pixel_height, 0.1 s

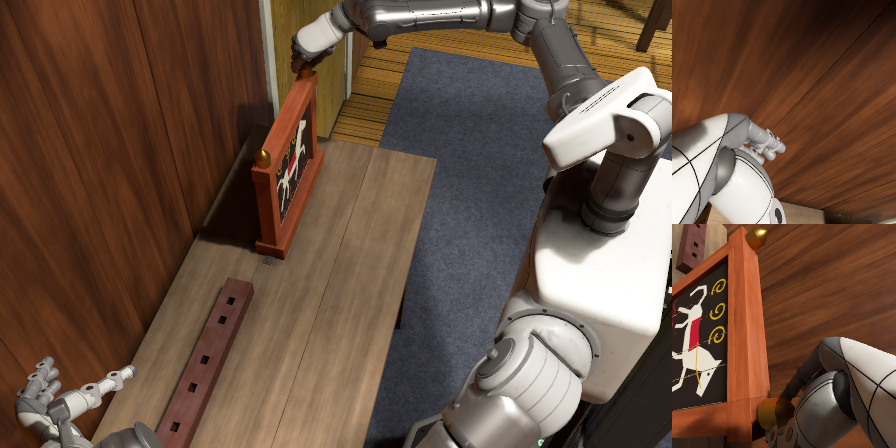R -70 987 1264, -29 88 37, -85 -5 -53, 13, tips 15 30 134, 16 69 135, 7 48 67, -11 46 60. L -326 817 418, 25 40 88, 95 -29 -13, 104, tips 9 10 133, 25 -112 135, 7 -113 135, -11 -113 131. Base. Camera 1305, 0 78 63, 100 0 0

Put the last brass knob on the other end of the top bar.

R304067313500500500487t500525492i504476491r500500500 L085369488t500500500i500500500m500500500 B500500500
